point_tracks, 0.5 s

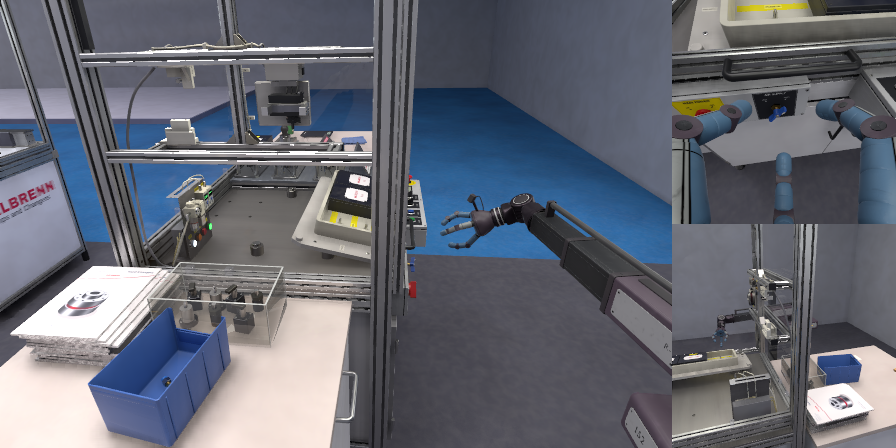R 371 31 1376, -85 32 42, 46 6 89, 70, tips 0 -43 146, 37 22 147, -37 21 147. Camera 669, -3 -90 -43
0: (482.7, 220.5, 1.326)
1: (443.6, 231.7, 1.336)
2: (449.5, 232.8, 1.416)
3: (0.000, -0.043, 0.146)
4: (0.037, 0.022, 0.147)
5: (-0.037, 0.021, 0.147)

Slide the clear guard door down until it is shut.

done
